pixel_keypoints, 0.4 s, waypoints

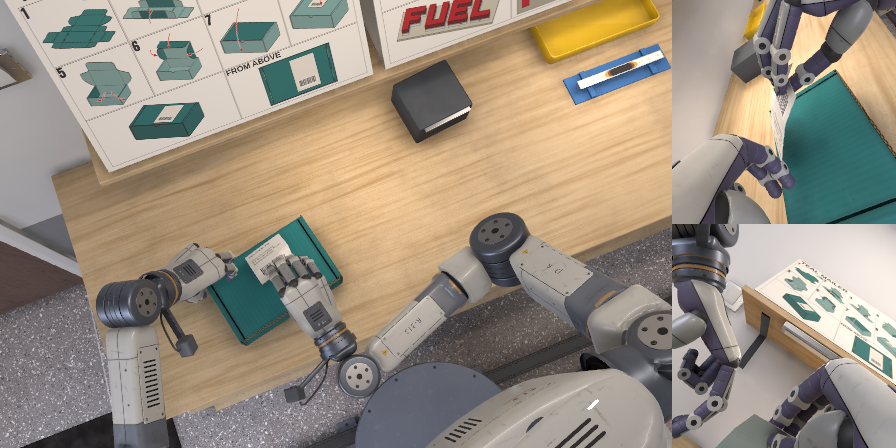R -100 80 1176, -46 -55 69, -31 -63 -71, 0, tips 15 41 124, 22 52 125, 5 53 125, -12 49 121, -27 50 109. L -215 105 1221, 1 24 97, -73 67 -16, 40, tips 15 -19 124, 23 -74 125, 6 -74 125, -10 -40 66, -21 -39 59. Base. Camera 1332, -1 -24 -97

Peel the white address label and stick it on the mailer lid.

R471638512t500510497i499492496m500497498r500500500l500500500 L364569500t500500500i500499500m500500500r500500500l499500500 B500500500
